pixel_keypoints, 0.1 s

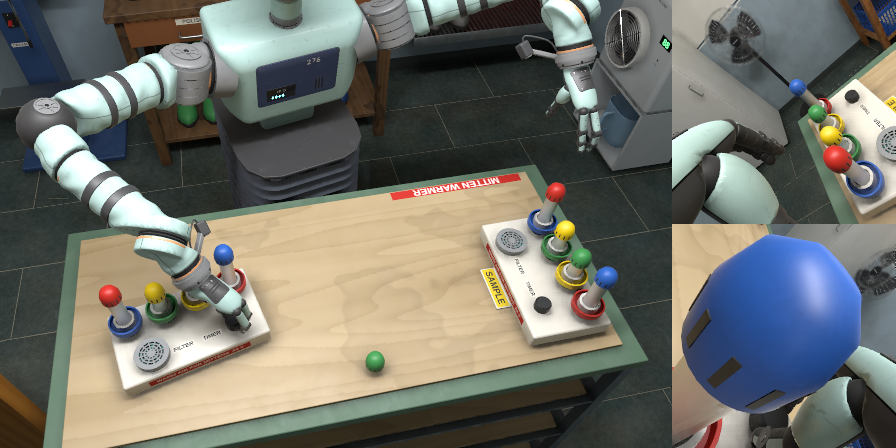R -180 166 989, 0 62 78, 84 43 -34, 21, tips 14 22 104, 20 55 105, 6 56 105. L 416 -170 1017, 0 62 79, -39 -72 57, 81, tips 13 10 103, 18 -89 104, 3 -90 105. Base. Camera 1806, 0 -62 -79

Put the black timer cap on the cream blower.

R386585501387630501407649500t500497500i500503500m500503500 L751276500711333500746385500 B500500500
